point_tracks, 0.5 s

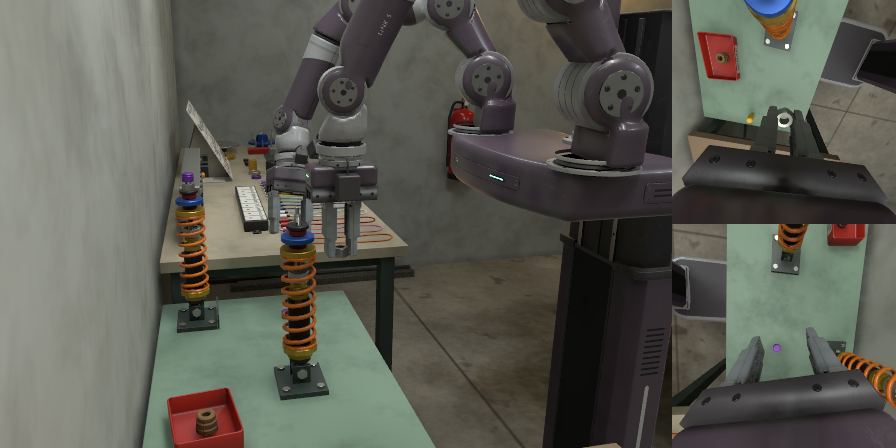R -93 9 1252, -1 99 -12, -89 -6 -46, 60. L 7 33 897, -1 96 27, 97 -6 23, 21. Base. Camera 1274, 0 -96 -28
0: (290.4, 169.9, 1.266)
1: (307.2, 228.8, 1.271)
2: (271.1, 226.5, 1.234)
10: (340.1, 164.6, 0.865)
11: (353.1, 244.8, 0.902)
12: (325.8, 246.7, 0.892)
base: (0.000, 0.000, 0.000)

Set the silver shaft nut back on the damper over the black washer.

0: (282.7, 179.5, 1.287)
1: (299.1, 234.9, 1.323)
2: (268.9, 237.9, 1.269)
10: (331.0, 119.0, 0.868)
11: (337.1, 200.7, 0.905)
12: (325.4, 202.4, 0.895)
